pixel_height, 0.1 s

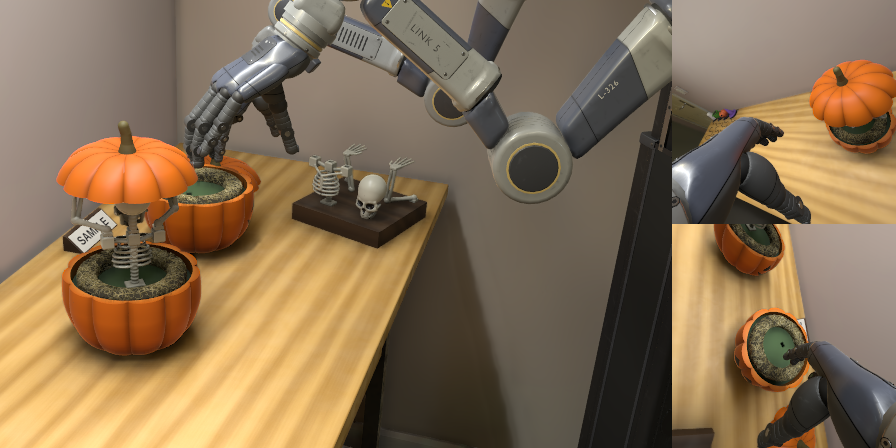R -123 571 1515, 8 96 25, -83 21 -53, 96, tips 15 -12 123, 24 105 124, 6 106 125, -10 40 65, -22 39 59. L -86 396 1031, 0 100 0, 94 0 34, 96, tips 15 12 123, 21 -106 124, 4 -106 125, -13 -107 122, -28 -104 102. Base. Camera 737, 2 43 90, 100 -6 0

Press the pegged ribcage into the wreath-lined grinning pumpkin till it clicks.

R255141166507516503500t500500500i500500500m500500500r500500501l500500501 L243147341500500500500 B500500500
